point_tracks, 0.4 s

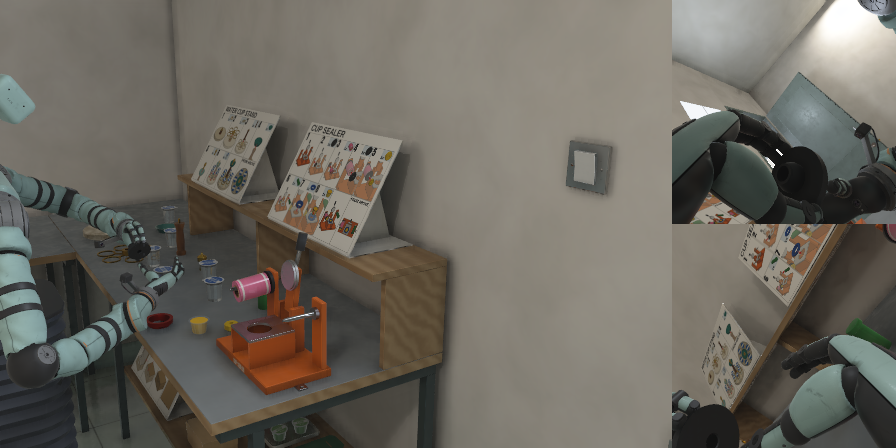R -454 102 1683, -39 -53 76, 91 -10 39, 77, tips 12 -5 105, 18 84 106, 4 84 105. L -512 62 1701, 46 68 -57, -27 72 64, 51, tips 13 -6 105, 18 -69 105, 4 -69 105. Base. Camera 731, 0 -96 -27
0: (166.9, 291.2, 1.592)
1: (138.4, 265.2, 1.664)
2: (176.9, 260.4, 1.702)
3: (0.012, -0.005, 0.105)
4: (0.018, 0.084, 0.106)
5: (0.004, 0.084, 0.105)
10: (124.0, 215.9, 1.769)
11: (136.0, 256.5, 1.723)
12: (138.1, 237.5, 1.678)
13: (0.013, -0.006, 0.105)
14: (0.018, -0.069, 0.105)
15: (0.004, -0.069, 0.105)
base: (0.000, 0.000, 0.000)

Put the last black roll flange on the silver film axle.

0: (160.4, 303.3, 1.588)
1: (127.1, 271.1, 1.634)
2: (165.2, 264.8, 1.683)
10: (123.8, 215.8, 1.769)
11: (135.9, 254.5, 1.719)
12: (137.5, 239.5, 1.683)
13: (0.014, -0.028, 0.102)
14: (0.017, -0.056, 0.104)
15: (0.004, -0.062, 0.103)
